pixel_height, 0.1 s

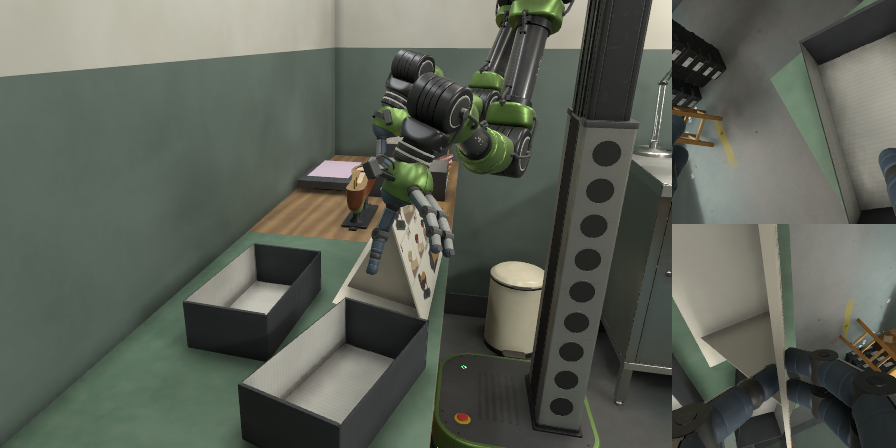R 146 283 1119, 17 86 -48, 92 -31 -23, 0, tips 0 -7 144, 12 7 146, -12 6 146. L 100 301 696, -6 76 -64, -57 50 65, 126, tips 0 75 145, 12 -74 146, -12 -74 147. Base. Camera 552, 0 34 94, 100 0 0

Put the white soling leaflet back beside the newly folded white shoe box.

R389174260497500489500t500518491i500485492m500485492 L404255251t500500500i500500500
